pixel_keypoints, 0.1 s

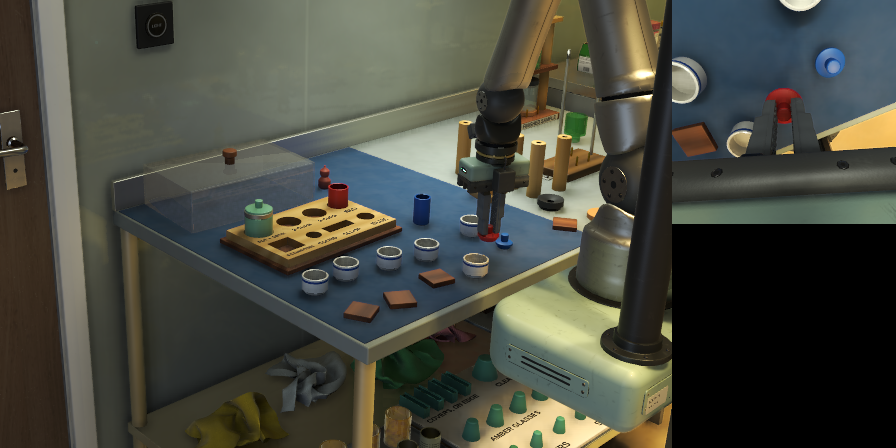R 261 3 1760, -2 92 39, 94 -12 33, 12. Camera 738, 3 -92 -39

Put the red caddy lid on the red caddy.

R633378508622478509632477507
